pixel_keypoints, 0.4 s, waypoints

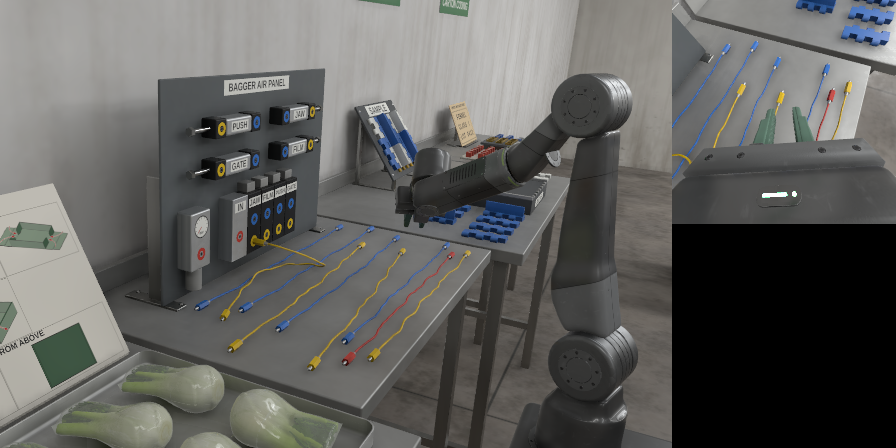R 183 -5 1534, -6 47 88, 100 6 3, 24. Base. Camera 538, 6 -95 -29

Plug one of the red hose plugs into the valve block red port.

R610479554604513553622518542 B500500500
